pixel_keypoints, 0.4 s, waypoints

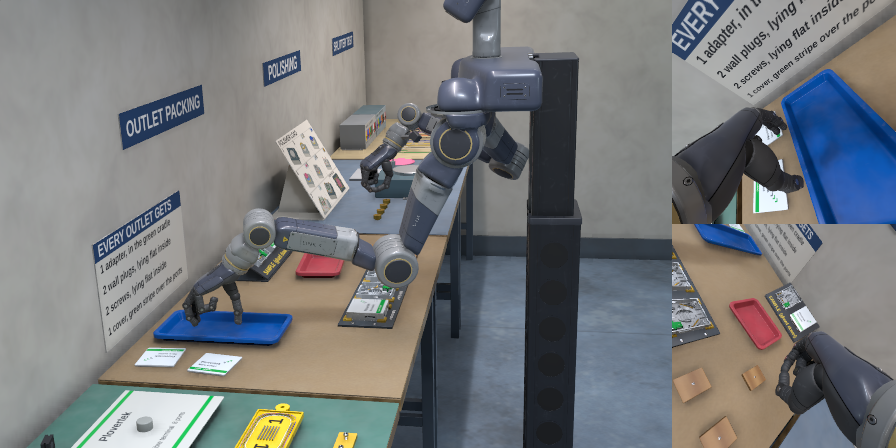R 115 -87 2380, 4 96 28, -95 12 -29, 0, tips 17 39 106, 19 51 107, 6 43 69, -10 41 61, -21 40 55. L -258 205 1814, 5 96 29, 99 -1 -14, 78, tips 15 0 124, 23 -93 125, 6 -93 125, -10 -40 66, -21 -39 60. Base. Camera 756, -4 -96 -28

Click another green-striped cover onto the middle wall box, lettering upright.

R538391500t500501499i500499499m500500500r500500500l500500500 L321578477347659477306658476t500501500i500499500m500500500r500500500l500500500 B500500500
